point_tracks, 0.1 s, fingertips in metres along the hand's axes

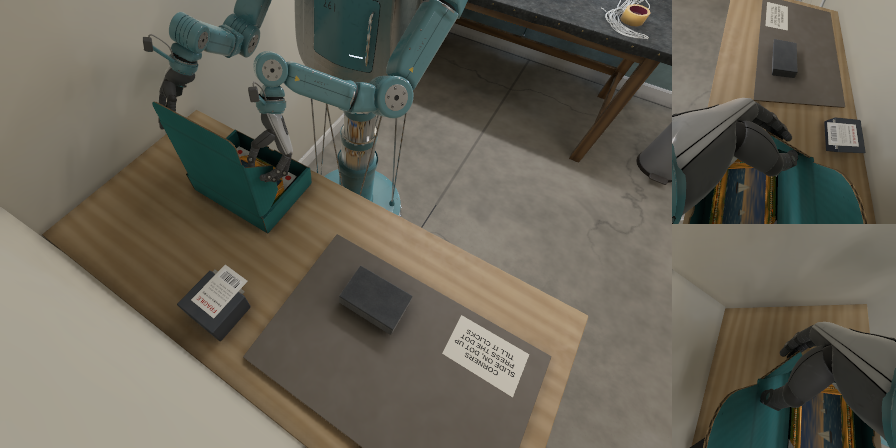R -424 -255 947, -10 99 7, -57 -12 82, 63, tips 16 8 124, 21 84 125, 4 87 125. L -180 -122 865, -64 72 27, -76 -53 -39, 23, tips 15 -32 122, 21 -64 124, 5 -77 125. Base. Camera 922, -1 -52 -85
0: (170.0, 73.3, 0.938)
1: (170.1, 120.2, 0.913)
2: (163.5, 123.5, 0.980)
3 thumb: (0.016, 0.008, 0.124)
4 index: (0.021, 0.084, 0.125)
5 middle: (0.004, 0.087, 0.125)
10: (288.2, 128.8, 0.833)
11: (248.8, 164.4, 0.857)
12: (264.5, 175.2, 0.874)
13 thumb: (0.015, -0.032, 0.122)
14 index: (0.021, -0.064, 0.124)
15 middle: (0.005, -0.077, 0.125)
base: (0.000, 0.000, 0.000)

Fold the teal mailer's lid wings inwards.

0: (175.3, 73.2, 0.941)
1: (177.3, 119.5, 0.916)
2: (169.6, 123.6, 0.980)
3 thumb: (0.016, 0.009, 0.124)
5 middle: (0.003, 0.082, 0.125)
10: (287.2, 125.2, 0.841)
11: (244.6, 157.1, 0.863)
12: (264.1, 172.0, 0.883)
13 thumb: (0.015, -0.026, 0.124)
14 index: (0.021, -0.067, 0.125)
15 middle: (0.004, -0.070, 0.125)
